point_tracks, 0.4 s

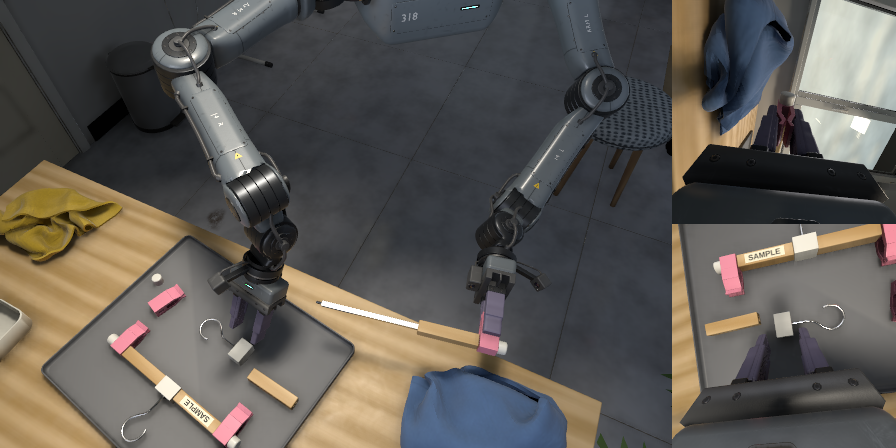R -161 188 873, -27 85 46, -81 -45 38, 42. L 256 179 799, -27 77 -58, 0 -60 -80, 21. Camera 1630, -3 -60 -80
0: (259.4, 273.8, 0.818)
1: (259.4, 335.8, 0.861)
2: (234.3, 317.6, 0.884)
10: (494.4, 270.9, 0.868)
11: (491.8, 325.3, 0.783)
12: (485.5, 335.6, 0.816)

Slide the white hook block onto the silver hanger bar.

0: (256.5, 282.8, 0.825)
1: (256.7, 343.9, 0.868)
2: (231.8, 325.6, 0.891)
10: (494.3, 270.9, 0.869)
11: (490.1, 327.9, 0.791)
12: (486.9, 332.9, 0.807)
